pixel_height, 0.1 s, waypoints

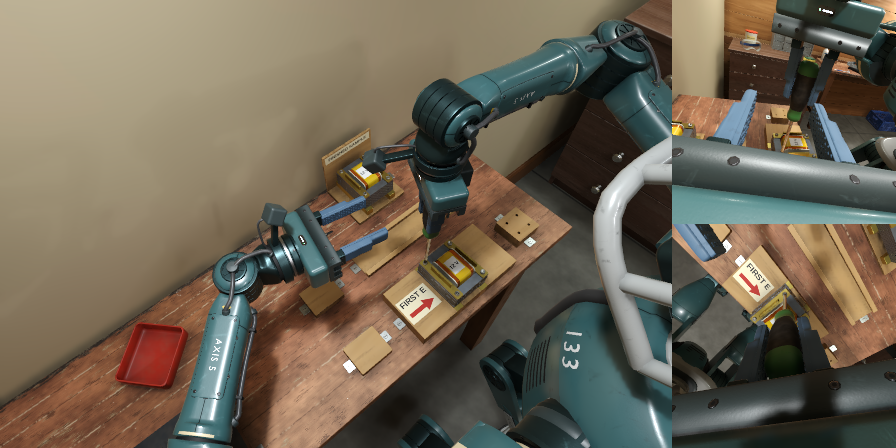R 95 561 370, 0 100 -1, -20 1 98, 29. L 0 541 356, 89 4 46, 46 0 -89, 56. Base. Camera 787, -8 84 54, 100 9 0

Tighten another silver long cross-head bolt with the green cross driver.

R429214224500556500472 L367219247 B499500500
